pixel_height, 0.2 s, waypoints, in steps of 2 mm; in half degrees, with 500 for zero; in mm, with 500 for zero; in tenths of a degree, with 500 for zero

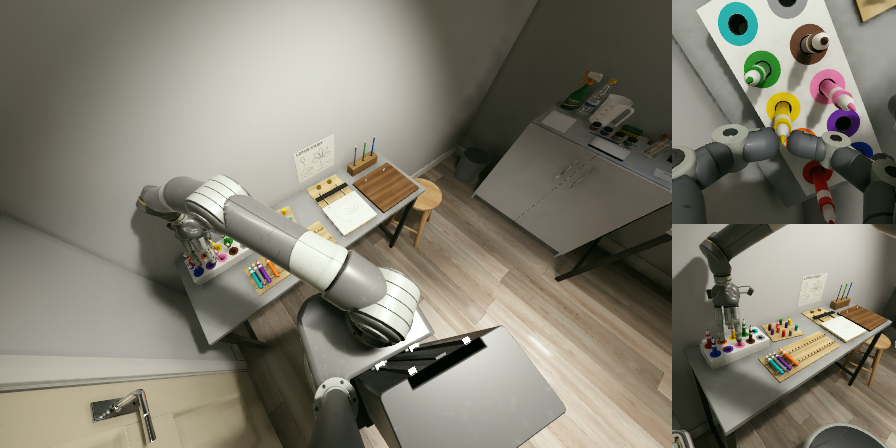R -530 831 434, 10 100 2, 14 0 -99, 5, tips 0 -16 158, 30 95 176, 0 13 160, -30 95 176. Base. Camera 1703, 0 85 53, 100 0 0

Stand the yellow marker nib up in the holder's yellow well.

R208240436500500500505t500498500i500514492m500503500r500514493 B499500500
